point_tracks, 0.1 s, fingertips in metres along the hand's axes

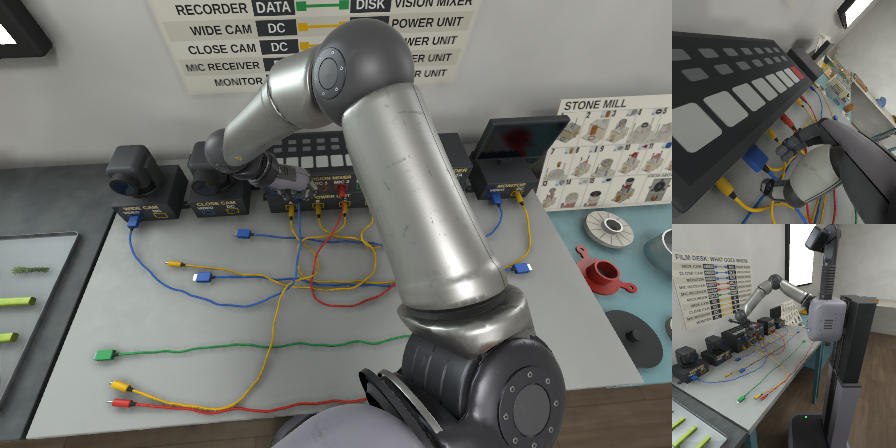R -85 -65 661, -3 43 90, 99 -12 9, 31, tips 10 16 104, 15 59 105, 4 59 106, -8 35 49. Base. Head -34 56. Camera 626, 0 -56 -83
0: (290.2, 159.0, 0.553)
1: (284.6, 194.6, 0.659)
2: (307.7, 191.9, 0.663)
3 thumb: (0.010, 0.016, 0.104)
4 index: (0.015, 0.059, 0.105)
5 middle: (0.004, 0.059, 0.106)
6 ring: (-0.008, 0.035, 0.049)
base: (0.000, 0.000, 0.000)
head: (-0.596, 0.977)

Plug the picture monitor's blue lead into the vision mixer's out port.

0: (279.7, 175.1, 0.525)
1: (274.1, 212.3, 0.627)
2: (297.2, 205.1, 0.638)
3 thumb: (0.012, 0.017, 0.105)
4 index: (0.017, 0.060, 0.105)
5 middle: (0.005, 0.060, 0.106)
6 ring: (-0.008, 0.034, 0.054)
